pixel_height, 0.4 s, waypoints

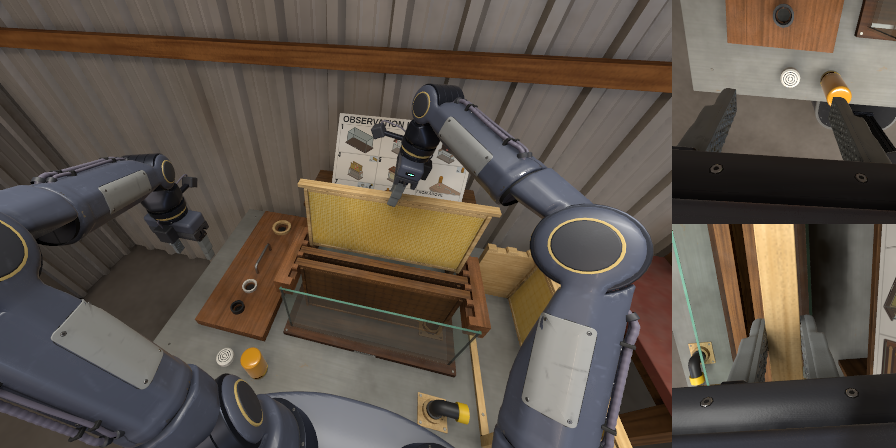R 140 394 489, -19 98 5, 24 0 97, 25. L -347 489 399, 0 100 0, 97 0 -23, 74. Base. Camera 891, 0 71 71, 100 0 0

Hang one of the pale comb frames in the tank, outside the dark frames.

R384239339499500498475 L193250402 B500500500
